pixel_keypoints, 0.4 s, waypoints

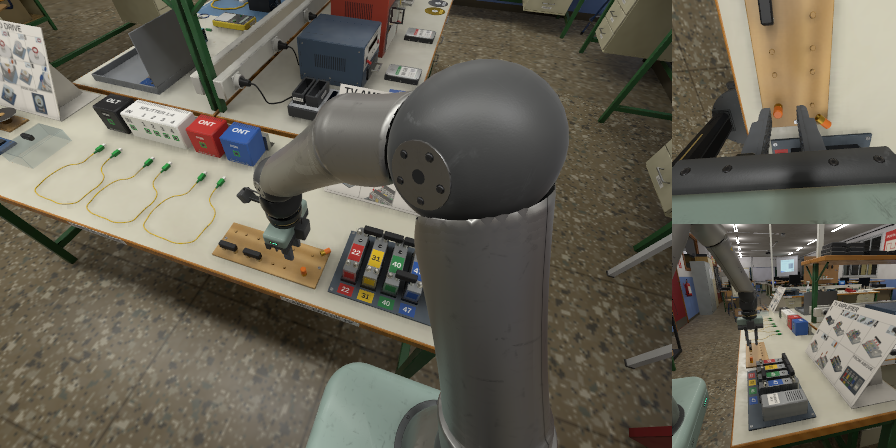R -100 57 679, 0 59 81, 33 -76 56, 27. Camera 676, 0 -59 -81

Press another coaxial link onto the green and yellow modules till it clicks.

R399485566406544555417517558
